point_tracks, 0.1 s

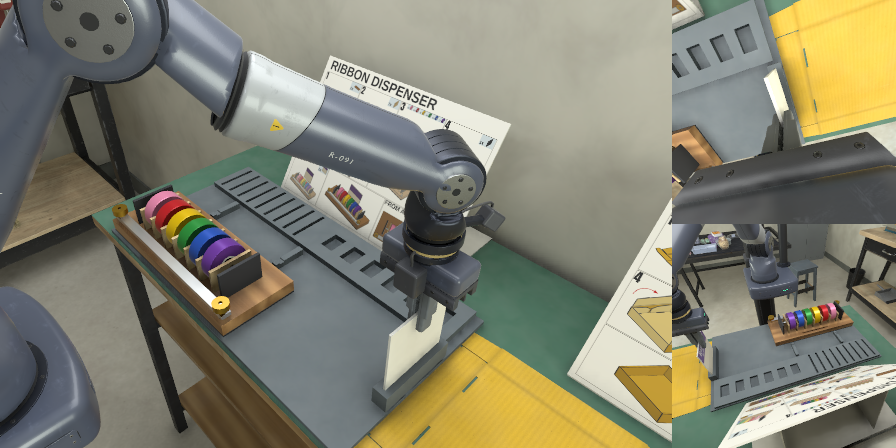R 108 122 660, -1 79 61, 69 45 -56, 3. Base. Camera 637, 1 -79 -61
0: (430.0, 247.0, 0.586)
1: (411.5, 312.3, 0.667)
2: (425.7, 322.2, 0.654)
base: (0.000, 0.000, 0.000)

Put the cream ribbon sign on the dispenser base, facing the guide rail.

0: (432.3, 219.6, 0.564)
1: (413.7, 291.3, 0.644)
2: (426.4, 299.7, 0.633)
